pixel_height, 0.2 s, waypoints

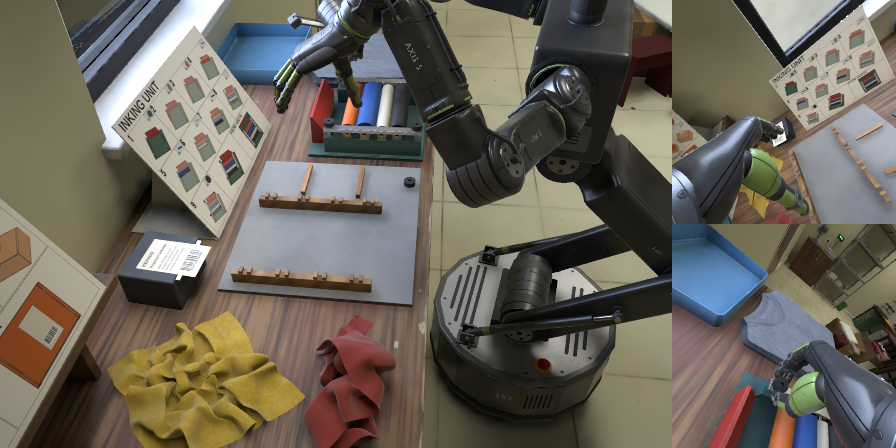R -20 736 1377, -1 100 0, 22 0 98, 17, tips 15 30 124, 24 61 126, 6 62 125, -10 42 56, -22 42 51. L -49 500 846, -1 100 0, 99 1 -11, 96, tips 15 12 123, 21 -106 124, 4 -106 125, -13 -107 122, -28 -104 102. Base. Camera 829, -3 67 74, 100 5 0

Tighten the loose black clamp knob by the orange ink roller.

R341071094500496500485t500504499i500497499m500497499r500500500l500500500 L320100329 B500500500
